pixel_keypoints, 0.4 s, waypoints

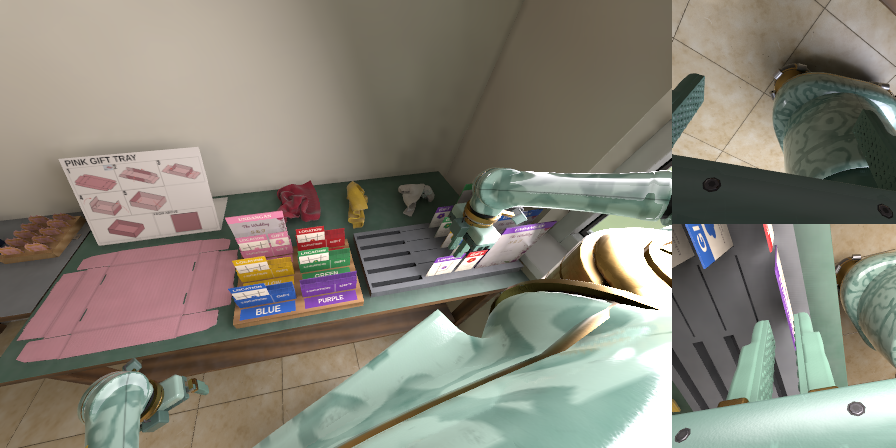R 321 68 599, 0 67 74, 18 73 -66, 16. L -383 442 544, 0 67 74, 85 -39 35, 110. Base. Head -32 48. Camera 1435, 0 -67 -74

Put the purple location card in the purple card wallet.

R633503542 L312763500 B500500500
